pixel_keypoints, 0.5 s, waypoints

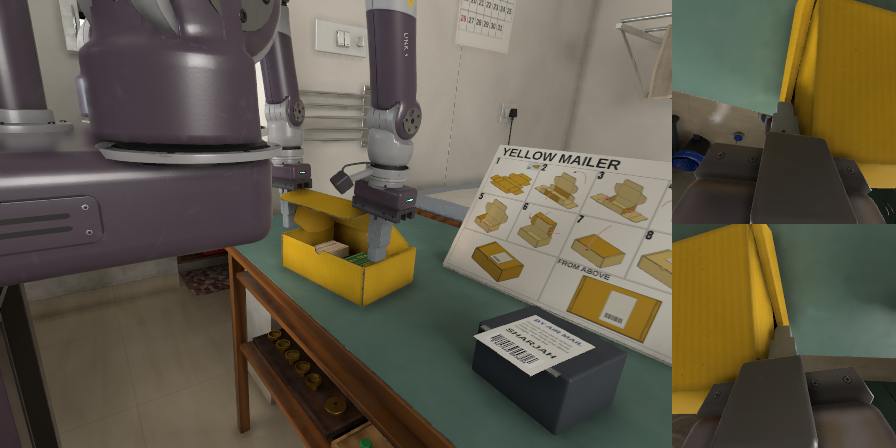R 70 49 632, -8 93 36, 69 31 -66, 0. L -97 -6 789, 2 97 26, 69 17 -70, 0. Base. Camera 328, 4 -95 -30

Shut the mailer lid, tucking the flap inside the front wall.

R548446500534544499543550499 L449413502455498501449496501 B500500500
